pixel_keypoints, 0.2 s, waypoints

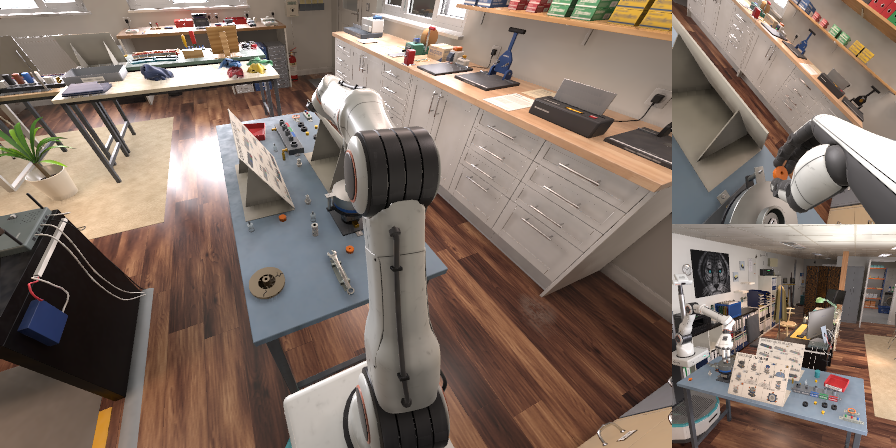R 79 -201 896, 1 72 70, 75 -47 47, 17, tips 21 47 176, 33 85 178, 8 86 177, -14 60 80, -31 59 72. Base. Head -22 45. Camera 689, 0 -71 -71

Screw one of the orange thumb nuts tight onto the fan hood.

R523367520518417523523413515t502517495i499492497m501492496r500500500l501500500 B500500500
